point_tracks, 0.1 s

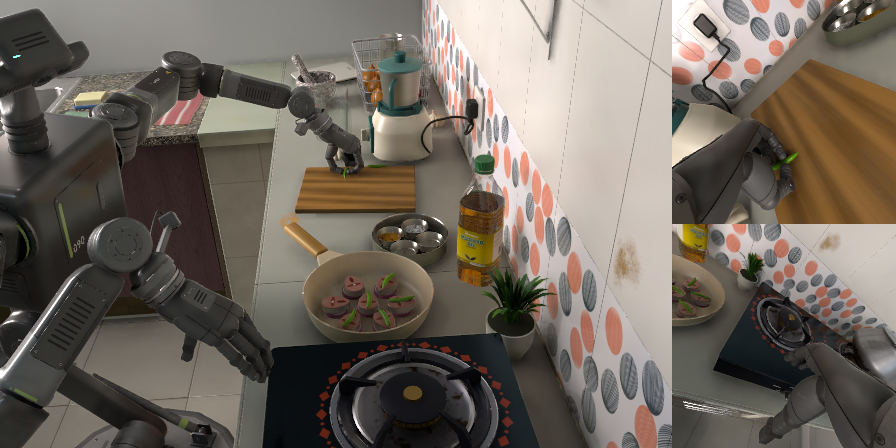R -155 189 920, 7 84 54, 98 6 -20, 96, tips 15 -12 123, 21 106 124, 4 106 125, -13 107 122, -28 104 102. L 28 -129 1711, 6 84 54, -98 -5 19, 0, tips 17 -35 107, 19 -55 108, 7 -43 74, -10 -40 66, -21 -39 59. Base. Camera 1631, -7 -84 -54
0: (210.7, 290.4, 0.855)
1: (186.7, 353.2, 0.932)
2: (264.5, 361.2, 0.908)
3: (0.015, -0.012, 0.123)
4: (0.021, 0.106, 0.124)
5: (0.004, 0.106, 0.125)
6: (-0.013, 0.107, 0.122)
7: (-0.028, 0.104, 0.102)
10: (342.9, 131.9, 1.646)
11: (341.9, 173.6, 1.713)
12: (349.4, 173.9, 1.709)
13: (0.017, -0.035, 0.107)
14: (0.019, -0.055, 0.108)
15: (0.007, -0.043, 0.074)
16: (-0.010, -0.040, 0.066)
17: (-0.021, -0.039, 0.059)
base: (0.000, 0.000, 0.000)

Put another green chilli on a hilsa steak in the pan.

0: (211.1, 290.4, 0.855)
1: (187.0, 353.1, 0.932)
2: (264.8, 361.2, 0.908)
10: (343.0, 132.2, 1.646)
11: (341.7, 173.9, 1.713)
12: (349.4, 174.2, 1.709)
13: (0.018, -0.034, 0.106)
14: (0.018, -0.056, 0.107)
15: (0.007, -0.043, 0.072)
16: (-0.010, -0.040, 0.064)
17: (-0.022, -0.039, 0.058)
